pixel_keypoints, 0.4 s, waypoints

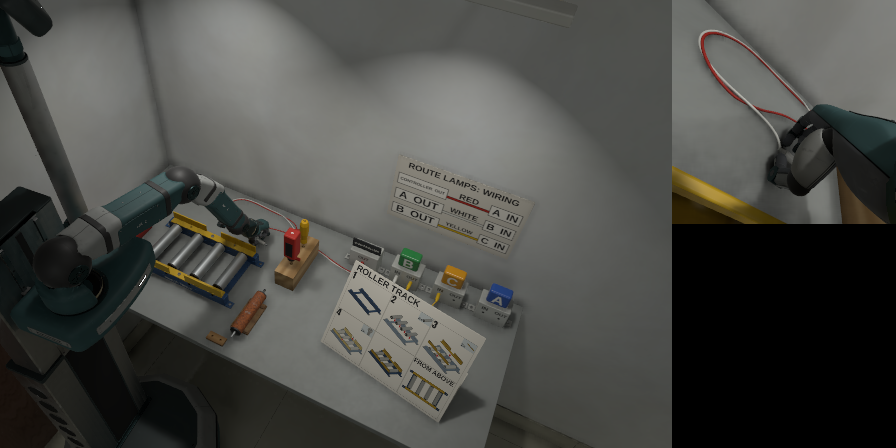R -276 66 1922, -4 69 72, 53 -60 60, 7, tips 18 31 106, 18 62 107, 6 43 72. Base. Camera 1473, 7 -67 -73

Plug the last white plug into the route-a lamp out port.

R420492500420531498426521501t500497501i499503501m500500502 B500500500
